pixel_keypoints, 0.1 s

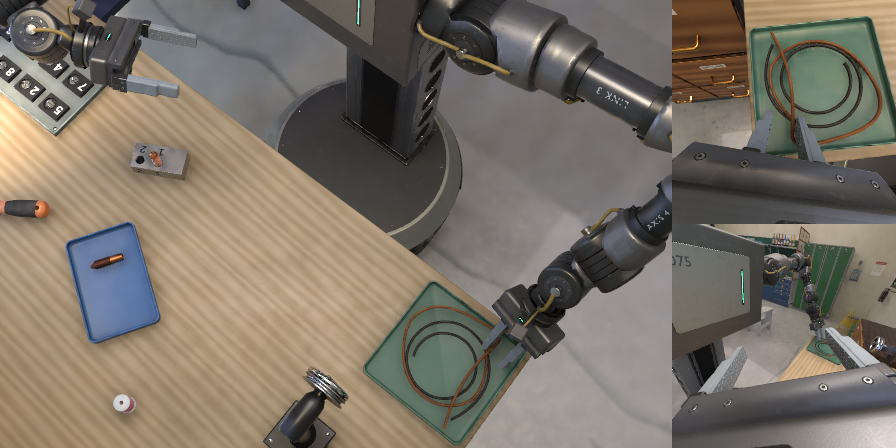R -235 -241 1172, 98 19 6, -10 76 -65, 110. L 278 220 1334, -38 65 66, -55 -73 40, 32. Camera 1372, -1 -32 -95

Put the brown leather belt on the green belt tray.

R265237500 L699627492650667495673709492
